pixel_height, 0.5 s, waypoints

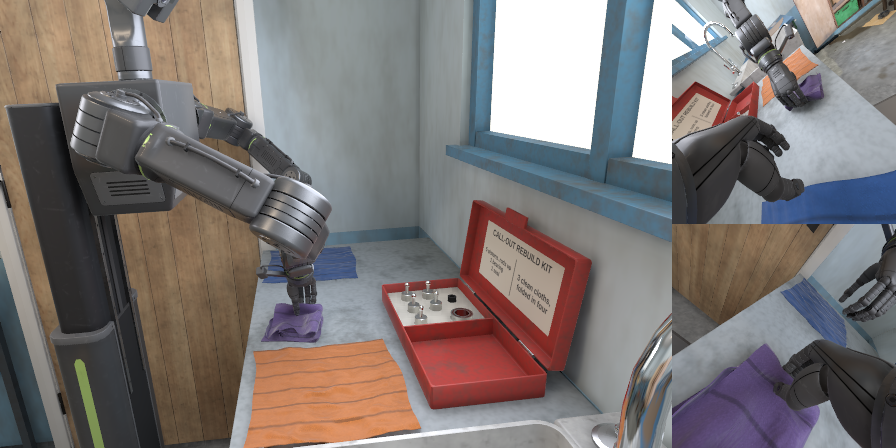R -115 493 951, 0 100 -8, -6 8 100, 0, tips 14 38 102, 17 52 105, 4 49 104, -11 45 102, -24 46 92. L -102 412 1152, 0 100 0, -35 0 94, 40, tips 12 -13 104, 18 -65 105, 3 -65 105, -11 -66 102, -23 -68 92. Base. Camera 514, -1 28 96, 100 5 0

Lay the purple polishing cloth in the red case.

R299259167509530499501t503525485i500481492m500492496r500499499l500500500 L305249102500500500501t500500500i500500500m500500500r500500500l500500500 B500500500
